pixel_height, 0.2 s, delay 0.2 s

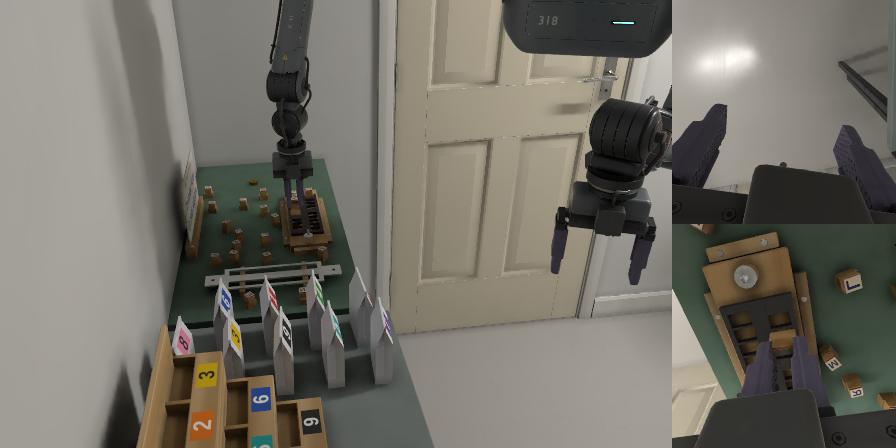R -118 668 1331, 0 100 0, -99 0 -10, 17. L 360 482 726, 0 100 0, -95 0 30, 94. Base. Camera 773, -1 48 87, 100 2 0

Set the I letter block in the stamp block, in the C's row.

R312200097501497500492 L594267291 B500500500
